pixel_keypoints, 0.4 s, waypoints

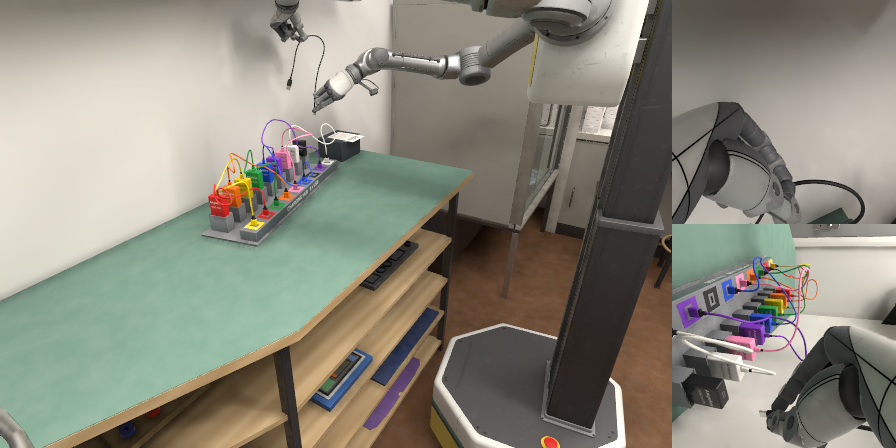R -65 -385 1439, -75 44 49, -31 43 -85, 0, tips 17 42 134, 18 57 135, 7 48 77, -11 44 68. L -110 -561 1324, 43 49 76, 74 29 -61, 0, tips 19 -46 123, 20 -57 125, 7 -48 67, -11 -47 60. Base. Camera 1373, -4 -88 -48

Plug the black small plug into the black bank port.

R501297503478332508475335503t505536481i507465479m500500495r500501495 L441184505465234503458234507t504469480i507529477m500500500r500500500 B500500500
